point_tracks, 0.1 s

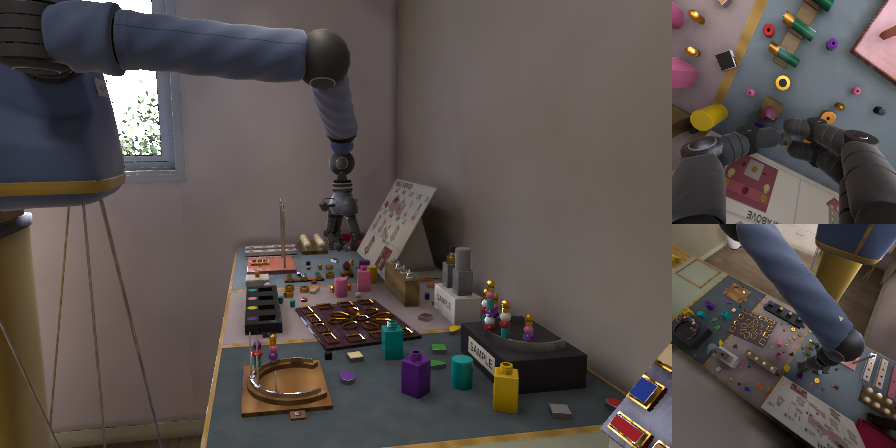R 25 79 1571, 3 99 15, -59 -10 80, 5, tips 0 -16 158, 15 8 159, -15 16 160. Camera 393, -1 -99 -15
0: (342.2, 209.9, 1.553)
1: (345.9, 249.8, 1.561)
2: (340.9, 248.6, 1.581)
3: (0.000, -0.016, 0.158)
4: (0.015, 0.008, 0.159)
5: (-0.015, 0.016, 0.160)

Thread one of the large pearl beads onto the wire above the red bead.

0: (338.4, 211.8, 1.498)
1: (341.7, 253.1, 1.507)
2: (336.9, 251.9, 1.525)
3: (0.000, -0.014, 0.157)
5: (-0.015, 0.014, 0.159)
